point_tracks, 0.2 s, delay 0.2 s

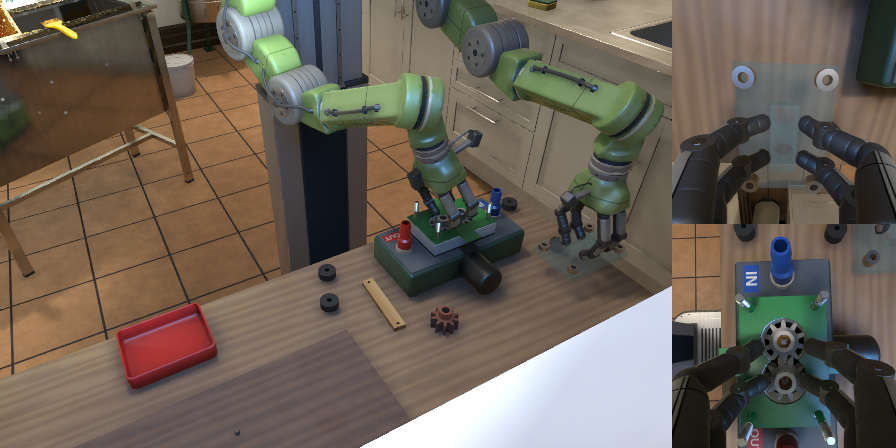R 209 -24 955, 35 62 70, 45 54 -71, 34, tips 18 -25 146, 18 25 146, -18 22 146, -18 -23 146. L 443 33 939, 3 79 61, -46 -54 71, 24, tips 18 20 146, 18 -20 146, -18 -20 146, -18 19 146. Base. Camera 1548, -3 -79 -61
0: (435.4, 163.5, 0.871)
1: (440.8, 202.1, 0.974)
2: (458.6, 217.6, 0.936)
3: (0.018, -0.025, 0.146)
4: (0.018, 0.025, 0.146)
5: (-0.018, 0.022, 0.146)
6: (-0.018, -0.023, 0.146)
10: (601.0, 186.1, 0.865)
11: (572.5, 235.0, 0.954)
12: (591.7, 248.6, 0.923)
13: (0.018, 0.020, 0.146)
14: (0.018, -0.020, 0.146)
15: (-0.018, -0.020, 0.146)
16: (-0.018, 0.019, 0.146)
base: (0.000, 0.000, 0.000)

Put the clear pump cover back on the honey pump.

0: (435.4, 151.4, 0.857)
1: (440.4, 191.8, 0.960)
2: (458.6, 207.2, 0.922)
5: (-0.018, 0.029, 0.148)
6: (-0.018, -0.030, 0.148)
10: (603.6, 178.4, 0.855)
11: (577.8, 230.7, 0.939)
12: (590.7, 239.7, 0.919)
13: (0.018, 0.014, 0.144)
14: (0.018, -0.009, 0.142)
15: (-0.018, -0.008, 0.142)
16: (-0.018, 0.006, 0.141)
